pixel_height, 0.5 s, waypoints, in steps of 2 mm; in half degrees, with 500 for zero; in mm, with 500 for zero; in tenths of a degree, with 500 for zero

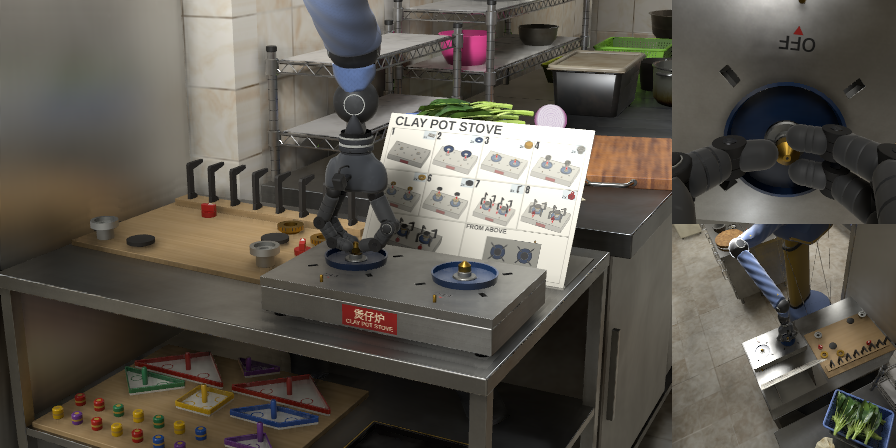R 27 577 1729, -1 100 0, -89 0 46, 7, tips 0 -16 158, 15 11 159, -15 15 160. Base. Camera 1450, -1 29 96, 100 2 0

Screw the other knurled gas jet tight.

R355249436499608500493t500506497i500498499m500492495 B500500500
